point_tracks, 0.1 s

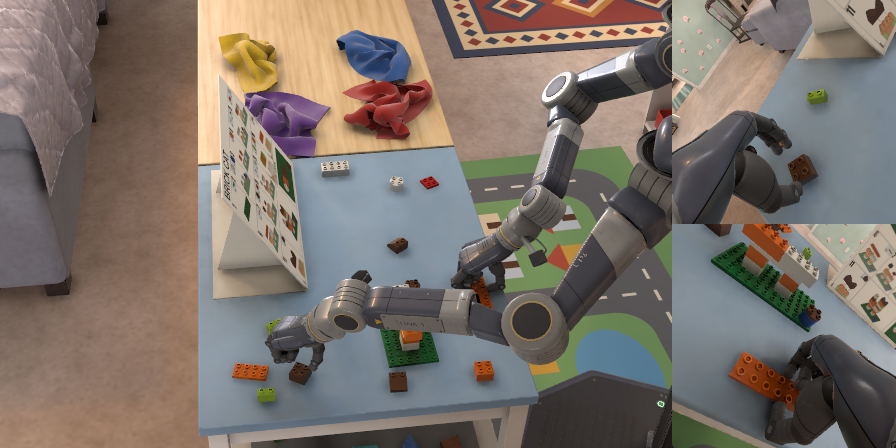R 285 140 1918, 1 75 66, -100 6 -5, 19, tips 16 19 106, 18 63 107, 7 43 74, -10 40 66, -21 39 60. L -68 247 1719, 1 75 66, 90 29 -34, 43, tips 15 -18 124, 24 -76 125, 6 -75 125, -10 -40 66, -22 -39 59. Base. Camera 2138, -1 -75 -66
0: (480.3, 248.3, 1.839)
1: (484.3, 290.9, 1.919)
2: (465.4, 292.1, 1.917)
3: (0.016, 0.019, 0.106)
4: (0.018, 0.063, 0.107)
5: (0.007, 0.043, 0.074)
6: (-0.010, 0.040, 0.066)
7: (-0.021, 0.039, 0.060)
10: (295.4, 313.1, 1.640)
11: (313.1, 363.9, 1.709)
12: (282.9, 352.4, 1.730)
13: (0.015, -0.018, 0.124)
14: (0.024, -0.076, 0.125)
15: (0.006, -0.075, 0.125)
16: (-0.010, -0.040, 0.066)
17: (-0.022, -0.039, 0.059)
base: (0.000, 0.000, 0.000)

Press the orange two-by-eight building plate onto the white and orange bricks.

0: (480.6, 249.1, 1.841)
1: (480.8, 291.8, 1.921)
2: (470.2, 292.6, 1.919)
3: (0.017, 0.029, 0.104)
4: (0.019, 0.056, 0.103)
5: (0.007, 0.043, 0.072)
6: (-0.010, 0.040, 0.064)
7: (-0.021, 0.039, 0.058)
10: (295.3, 313.1, 1.640)
11: (313.1, 363.9, 1.709)
12: (282.9, 352.5, 1.730)
13: (0.015, -0.017, 0.124)
14: (0.023, -0.076, 0.125)
15: (0.006, -0.076, 0.125)
